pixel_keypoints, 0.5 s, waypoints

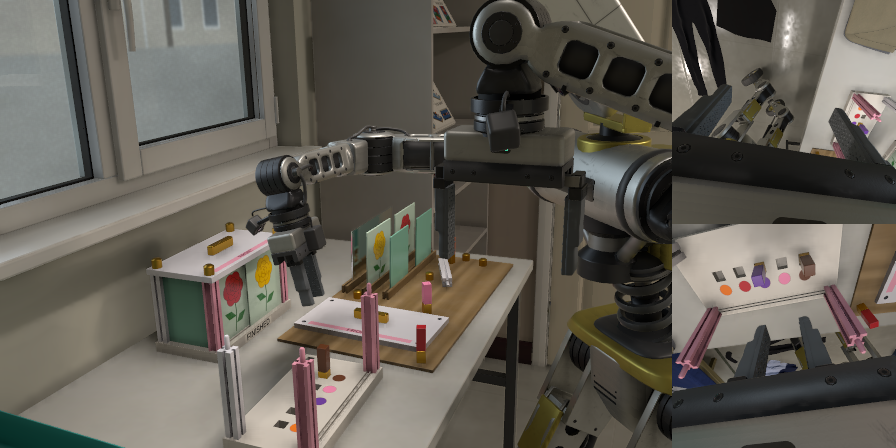R -41 119 1125, 26 95 18, 36 -27 89, 34. L 166 28 650, 5 96 28, -86 -10 50, 110. Base. Camera 626, -4 -96 -28

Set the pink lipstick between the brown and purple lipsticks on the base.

R515447599525545602528533601 L670359500 B500500500
